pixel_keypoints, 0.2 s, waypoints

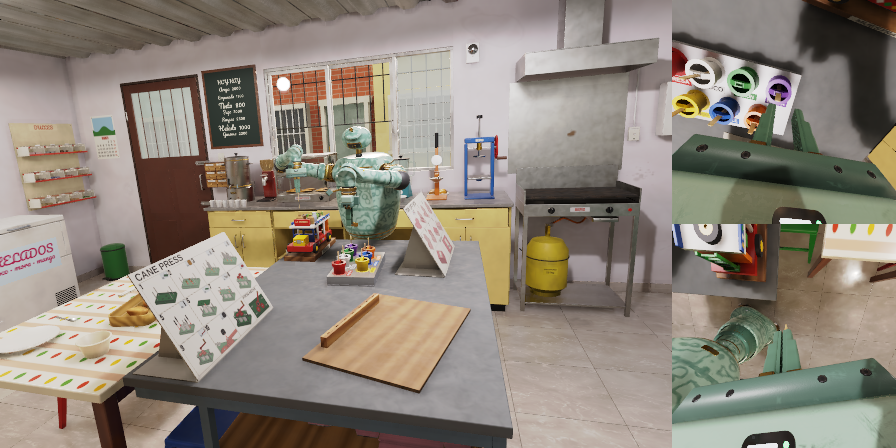R -211 -184 2249, 8 100 3, -100 8 0, 1. L 59 -8 1762, 4 98 21, 23 -21 95, 24. Base. Camera 1413, -7 -97 -21

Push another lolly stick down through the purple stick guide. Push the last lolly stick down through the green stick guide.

R459416502462449502459449503 L511442514513481514511484514 B500500500
